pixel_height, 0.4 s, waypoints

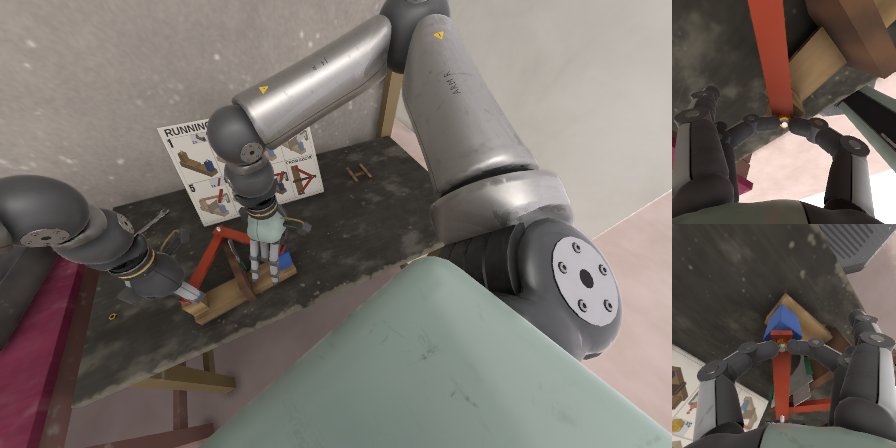R -141 475 295, 0 100 1, -23 1 -97, 8, tips 0 -15 129, 23 78 145, 0 11 131, -23 83 144. L -328 485 179, 0 100 1, 95 0 -31, 7, tips 0 14 129, 23 -78 145, 0 -11 131, -23 -78 145. Base. Camera 587, 0 79 62, 100 0 0

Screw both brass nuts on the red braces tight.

R278247112500483500507t500496500i500508496m500506500r500506496 L185295102500482500507t500505500i500497499m500495499r500497499 B500500500
